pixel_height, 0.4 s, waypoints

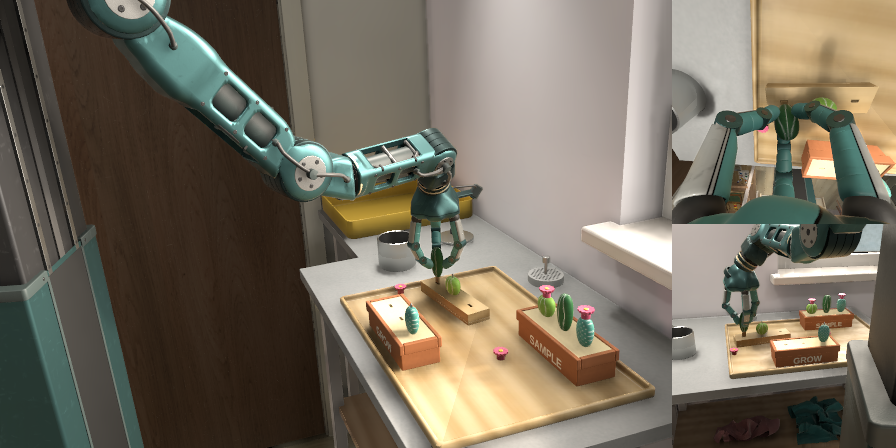R 150 516 1173, 0 100 1, -13 1 -99, 17, tips 0 -15 151, 17 10 152, -14 8 152. Base. Camera 595, -3 34 94, 100 9 0

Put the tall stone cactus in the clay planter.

R426250118500504500485t500523487i470482478m530483478 B500500500
